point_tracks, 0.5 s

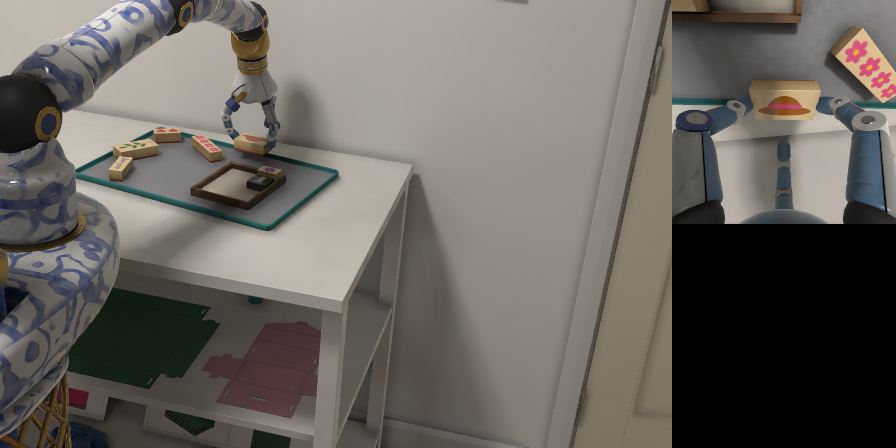R -160 -190 1995, 3 79 61, -59 -48 65, 74, tips 0 -46 146, 40 25 147, -36 21 146. Base. Camera 1562, 7 -89 -44
0: (253.1, 80.2, 1.921)
1: (270.0, 141.0, 1.964)
2: (245.7, 121.9, 2.025)
3: (0.000, -0.046, 0.146)
4: (0.040, 0.025, 0.147)
5: (-0.036, 0.021, 0.146)
base: (0.000, 0.000, 0.000)

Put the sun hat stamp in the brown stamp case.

0: (253.4, 73.6, 1.892)
1: (263.4, 136.6, 1.926)
2: (255.3, 119.3, 1.990)
3: (0.000, -0.043, 0.146)
4: (0.037, 0.020, 0.146)
5: (-0.037, 0.021, 0.146)
base: (0.000, 0.000, 0.001)
